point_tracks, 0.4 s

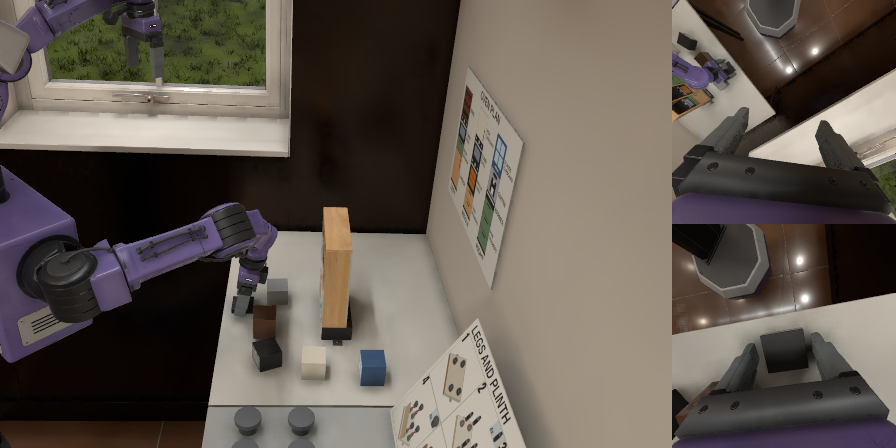R -245 201 1683, -27 83 49, -5 -52 85, 74. L -459 -378 1561, -6 86 51, -74 -38 56, 94. Base. Camera 1069, 5 -86 -51
0: (250.2, 263.4, 1.624)
1: (239.1, 311.9, 1.642)
2: (242.0, 289.4, 1.723)
10: (139.4, 15.1, 1.499)
11: (131.1, 60.2, 1.593)
12: (158.2, 71.9, 1.529)
base: (0.000, 0.000, 0.000)

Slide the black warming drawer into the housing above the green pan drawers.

0: (231.3, 262.2, 1.620)
1: (235.2, 311.8, 1.642)
2: (238.3, 289.3, 1.722)
10: (139.2, 15.1, 1.500)
11: (130.9, 60.2, 1.593)
12: (158.1, 71.9, 1.530)
